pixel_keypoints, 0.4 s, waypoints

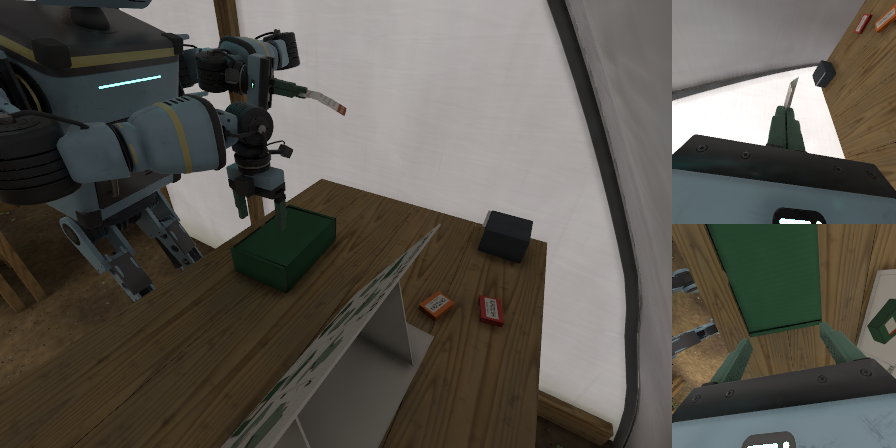R -165 -12 684, -2 83 56, 89 26 -37, 94. L -80 -305 712, 98 21 2, -19 81 56, 0. Base. Camera 544, 1 -83 -56

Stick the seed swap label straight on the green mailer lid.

R418417498405482499446501499 L414287498465307496465299501 B433516583
